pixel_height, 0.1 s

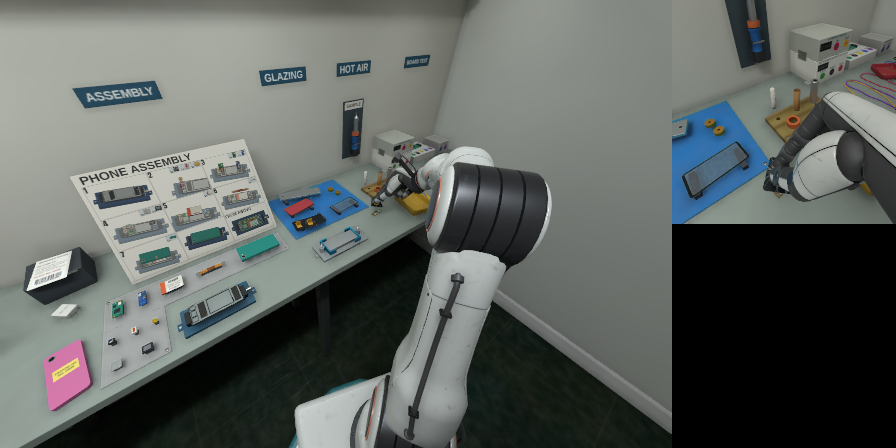R 162 509 745, -57 81 16, 29 2 96, 0, tips 22 56 176, 24 74 178, 9 63 90, -15 60 80, -31 60 72. Camera 581, 0 65 76, 100 0 0

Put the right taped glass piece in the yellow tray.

R392195071500519498500t501511496i502488496m500500500r500500500l501500500
